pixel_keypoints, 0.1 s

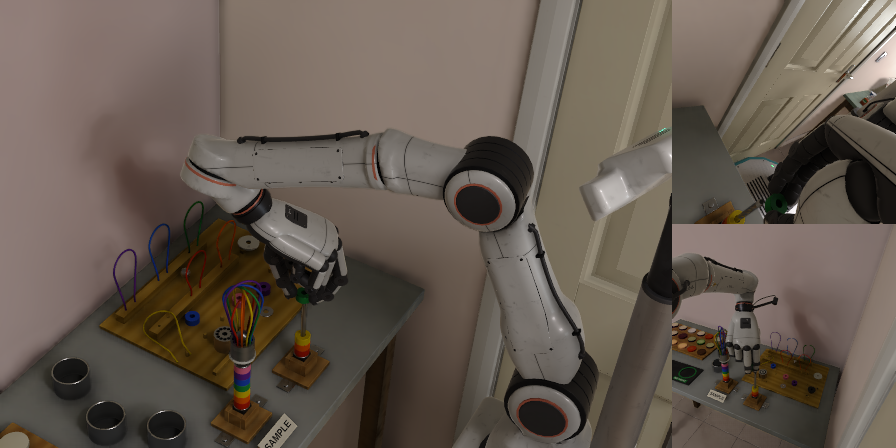R -53 105 1777, -4 77 63, 100 3 3, 17, tips 21 46 176, 34 85 178, 8 85 178, -14 61 79, -31 59 72. Base. Camera 1395, 6 -78 -63

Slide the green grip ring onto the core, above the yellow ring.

R468505508461590506475590506t501511497i499494498m501494498r500500500l501500500
